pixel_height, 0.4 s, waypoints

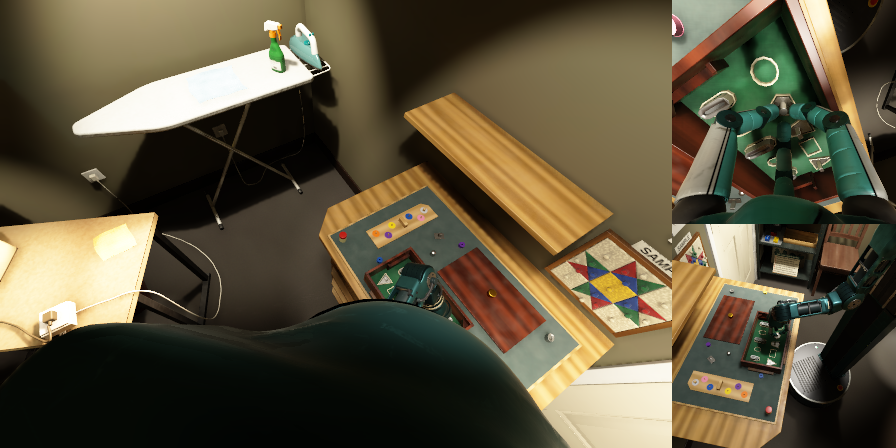R 243 858 187, -5 100 -4, -87 -3 50, 15, tips 0 -16 152, 14 8 153, -14 8 152. Base. Camera 917, 0 86 52, 100 0 0

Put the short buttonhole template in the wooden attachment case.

R428328094499532496516t500492500i507504500m493504500 B500500500
